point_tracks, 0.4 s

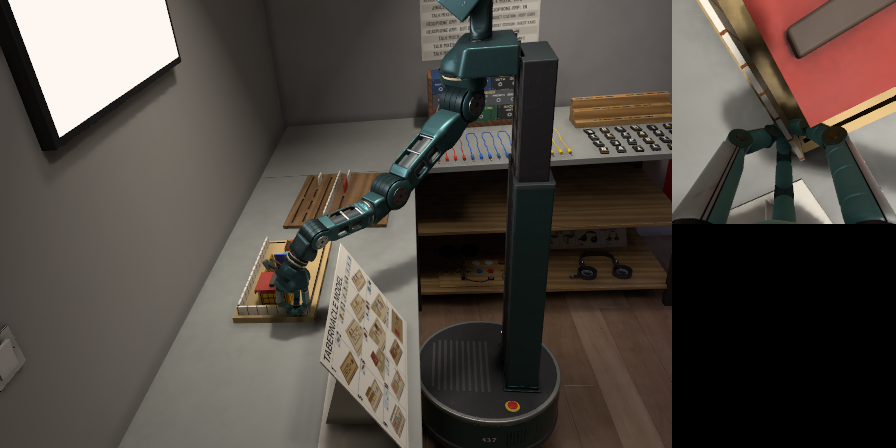R -113 238 1566, 3 84 55, 91 -25 34, 1, tips 0 -6 152, 12 7 152, -6 3 151. Base. Camera 992, -11 -87 -48
0: (291.4, 274.4, 1.500)
1: (290.8, 309.4, 1.562)
2: (297.9, 307.2, 1.569)
3: (0.000, -0.006, 0.152)
4: (0.012, 0.007, 0.152)
5: (-0.006, 0.003, 0.151)
base: (0.000, 0.000, 0.000)

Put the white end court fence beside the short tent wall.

0: (291.6, 275.0, 1.501)
1: (291.0, 310.0, 1.563)
2: (298.0, 307.7, 1.570)
3: (0.000, -0.007, 0.152)
4: (0.013, 0.007, 0.152)
5: (-0.007, 0.004, 0.151)
